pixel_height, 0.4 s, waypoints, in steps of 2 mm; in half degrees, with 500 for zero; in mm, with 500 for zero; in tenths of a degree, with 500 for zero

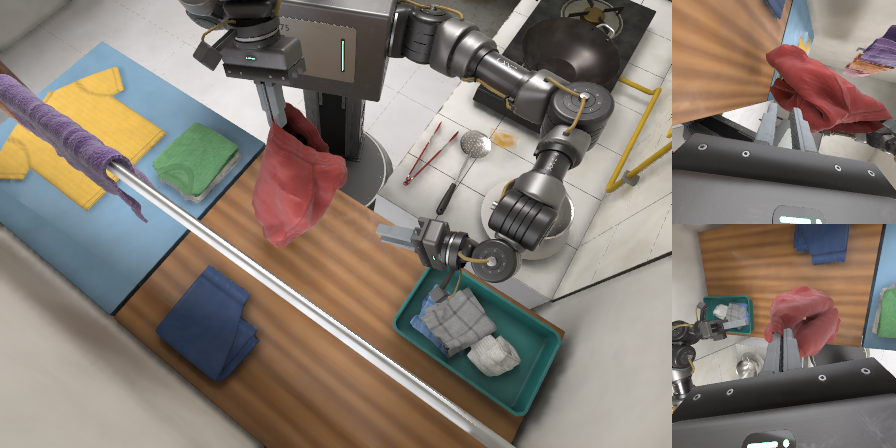R -99 525 395, 10 92 -38, -90 25 36, 2. L 90 733 278, -84 39 38, -35 -92 17, 20. Base. Camera 1751, -1 93 38, 100 1 0

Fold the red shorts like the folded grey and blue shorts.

R276117613500500500498 L385233509 B500500500
